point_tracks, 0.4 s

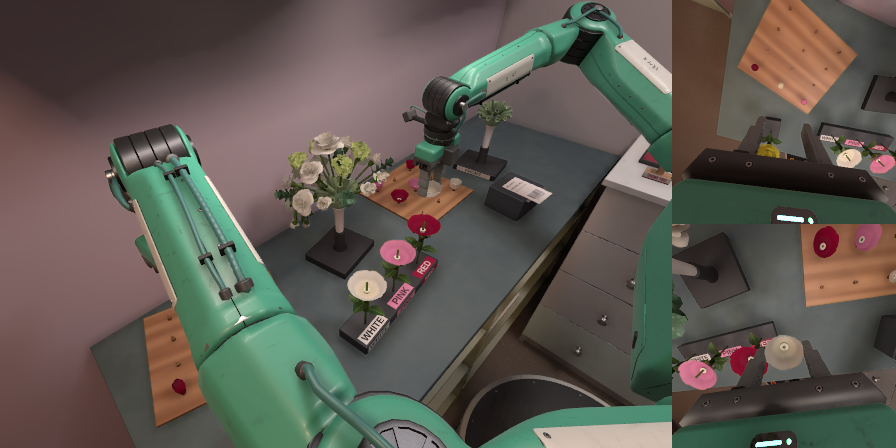R 223 -91 827, 3 75 66, 69 -49 53, 52. L -192 88 524, 3 75 66, 61 -54 58, 53. Base. Camera 687, -3 -76 -65
0: (437.7, 138.4, 0.748)
1: (420.7, 191.3, 0.808)
2: (437.4, 178.0, 0.846)
10: (181.6, 221.8, 0.445)
11: (226.3, 267.0, 0.545)
12: (186.3, 297.8, 0.503)
base: (0.000, 0.000, 0.000)

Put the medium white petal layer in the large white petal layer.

0: (430.1, 152.9, 0.664)
1: (412.9, 210.6, 0.724)
2: (430.0, 195.5, 0.762)
10: (181.3, 221.9, 0.444)
11: (226.0, 267.1, 0.545)
12: (186.0, 297.9, 0.503)
